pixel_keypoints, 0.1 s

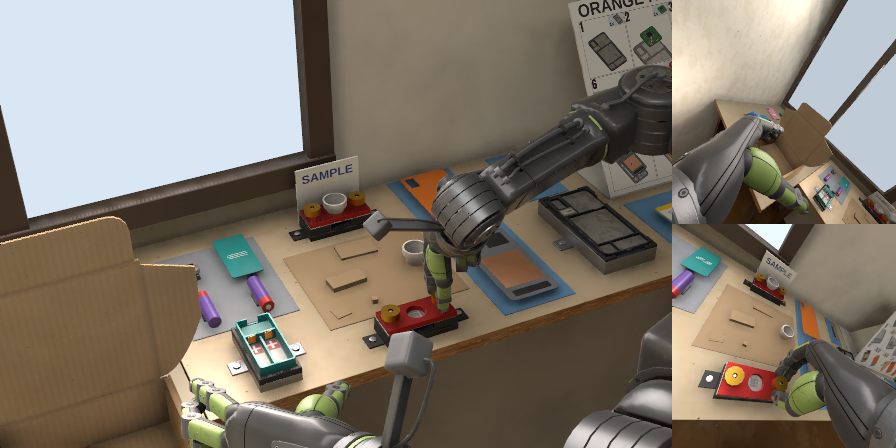R 136 89 1397, 4 83 55, -5 -55 83, 19, tips 15 29 125, 24 63 125, 7 63 125, -10 42 56, -22 41 51. L -55 141 894, -11 -18 98, 99 -1 11, 96, tips 15 12 123, 21 -106 124, 4 -106 125, -13 -107 122, -28 -104 102. Base. Camera 900, -4 -83 -56

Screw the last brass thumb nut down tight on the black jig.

R604485501604617499603585503t500496500i500504500m500504500r500499500l501500500 L442834500503749500364753500 B500500500
